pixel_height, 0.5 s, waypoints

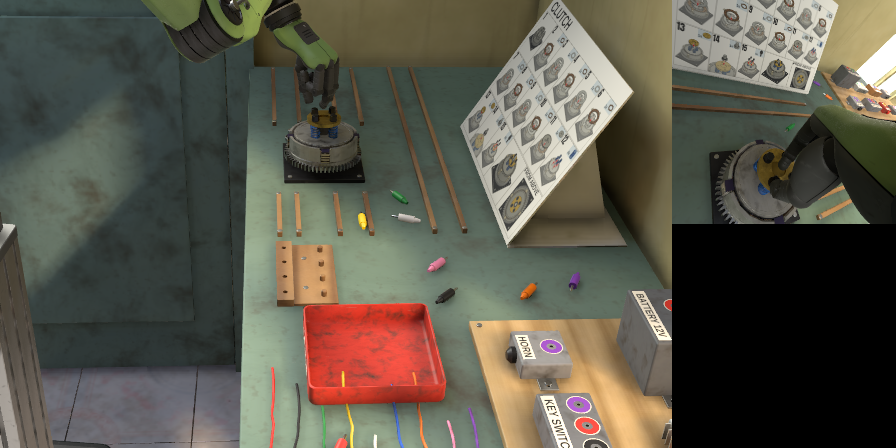R -14 693 1530, 0 100 2, 81 1 -59, 5, tips 15 32 124, 15 62 125, 6 44 74, -10 40 66. Base. Camera 814, 2 53 85, 100 -3 0

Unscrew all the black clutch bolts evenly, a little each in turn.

R314105108508566488499t500500500i500499500m500500500r500500499 B500500500
